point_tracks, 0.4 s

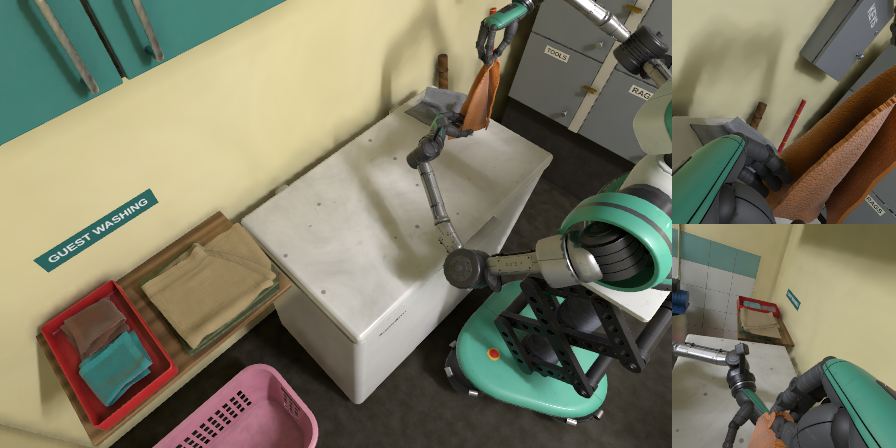R 409 -430 1122, -8 84 54, -95 10 -28, 0, tips 15 48 121, 22 59 127, 3 57 126, -13 50 122, -27 52 109. L 381 -290 1266, 93 -8 37, 28 79 -54, 36, tips 15 -22 124, 21 -72 125, 4 -73 125, -12 -73 122, -28 -75 109. Base. Camera 1906, -4 -56 -83
0: (504.8, 7.5, 1.058)
1: (494.7, 58.4, 1.125)
2: (488.2, 58.3, 1.120)
3: (0.015, 0.048, 0.121)
4: (0.022, 0.059, 0.127)
5: (0.003, 0.057, 0.126)
6: (-0.013, 0.050, 0.122)
7: (-0.027, 0.052, 0.109)
10: (430.0, 124.3, 1.221)
11: (468.6, 130.9, 1.251)
12: (460.1, 118.3, 1.281)
13: (0.015, -0.022, 0.124)
14: (0.021, -0.072, 0.125)
15: (0.004, -0.073, 0.125)
16: (-0.012, -0.073, 0.122)
17: (-0.028, -0.075, 0.109)
base: (0.000, 0.000, 0.000)

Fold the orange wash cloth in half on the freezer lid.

0: (504.8, 7.5, 1.057)
1: (494.7, 58.4, 1.125)
2: (488.2, 58.3, 1.119)
3: (0.021, 0.079, 0.101)
4: (0.019, 0.032, 0.113)
5: (0.005, 0.043, 0.119)
10: (430.0, 124.5, 1.221)
11: (468.6, 131.1, 1.251)
12: (460.0, 118.3, 1.281)
13: (0.015, -0.021, 0.124)
14: (0.021, -0.073, 0.125)
